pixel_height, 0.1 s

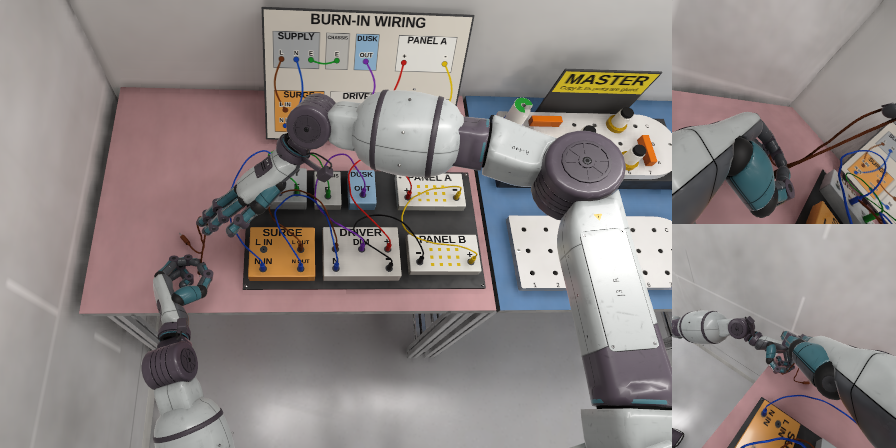R -70 962 438, 11 96 -26, -98 5 -21, 35, tips 72 128 91, 38 177 120, 6 189 127. L -229 1128 404, 54 35 77, 84 -9 -54, 0, tips 27 -47 134, 27 -67 136, 9 -55 81. Base. Camera 1201, 7 91 41, 100 -7 0

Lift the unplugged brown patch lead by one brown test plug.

R266218249499501509504t500500500i500500500m503508490 L201262076499500500500t500485492i503514491m500500500 B500500500
